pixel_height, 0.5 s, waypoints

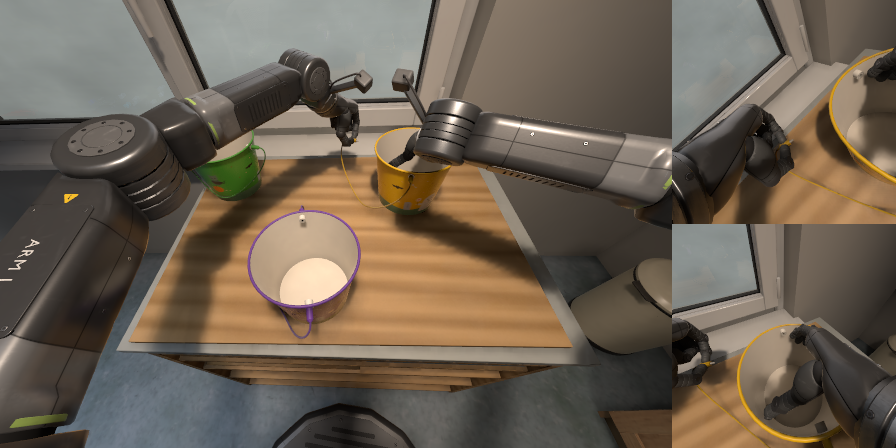R 137 338 459, -38 82 43, 75 0 66, 96, tips 12 -12 121, 20 121 114, 4 119 116, -12 123 110, -28 117 92. L 26 356 545, 18 98 -7, -38 1 -92, 0, tips 19 -36 106, 19 -53 107, 6 -45 62, -11 -43 56, -22 -42 51. Base. Head 9 34. Camera 462, -3 78 62, 100 4 0

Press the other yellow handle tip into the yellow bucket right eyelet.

R403158123500432500500t503482491i501503498m500505497r500503498l499504496 L363140126501525502500t501490495i502510493m500500500r500500500l501501500 B500500500
